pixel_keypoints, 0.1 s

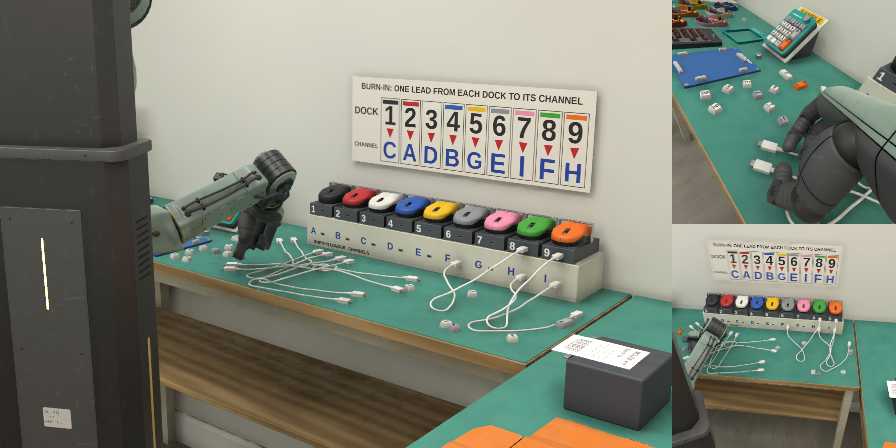R -204 70 1867, -35 90 27, 13 -24 96, 6, tips 22 38 128, 24 75 130, 8 52 89, -14 48 80. Base. Camera 552, 0 -97 -24

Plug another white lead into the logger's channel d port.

R416486503397563504398559501t500500500i500499500m500500500r500500500 B500500500
